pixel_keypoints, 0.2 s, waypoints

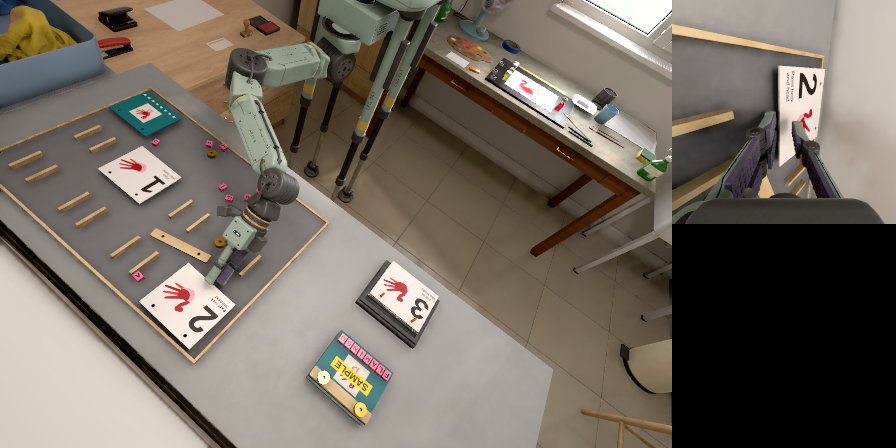R -269 115 744, -59 79 13, -20 1 -98, 20. Base. Camera 1554, 26 -54 -80

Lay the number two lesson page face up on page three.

R405522502380582501370586501 B500500500
